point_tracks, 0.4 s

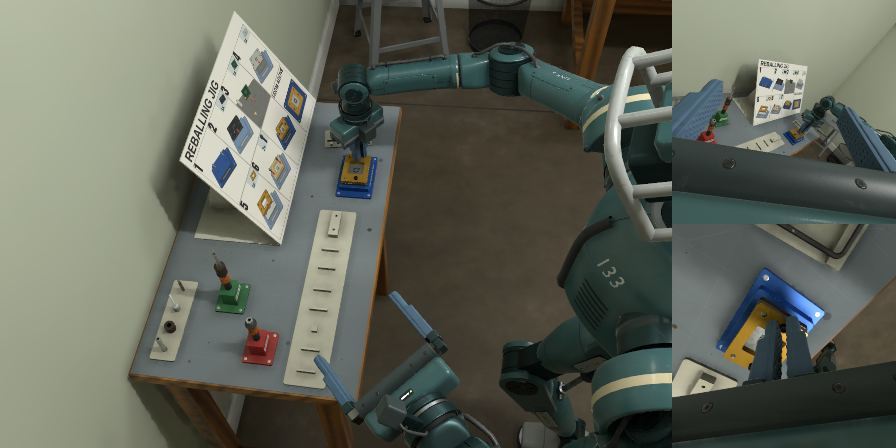R 51 -155 1562, 8 57 82, 77 -56 32, 7. L 31 135 875, -53 -62 58, 76 -65 0, 110. Base. Camera 1240, -9 -57 -82
0: (355.2, 114.2, 1.464)
1: (353.7, 155.6, 1.558)
2: (362.9, 149.2, 1.567)
10: (418.7, 408.5, 0.805)
11: (400.9, 298.7, 0.875)
12: (320.1, 367.2, 0.875)
base: (0.000, 0.000, 0.000)

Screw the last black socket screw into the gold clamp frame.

0: (355.0, 114.1, 1.465)
1: (353.8, 151.9, 1.564)
2: (362.8, 152.8, 1.560)
10: (418.7, 408.3, 0.806)
11: (400.9, 298.6, 0.875)
12: (320.1, 367.0, 0.875)
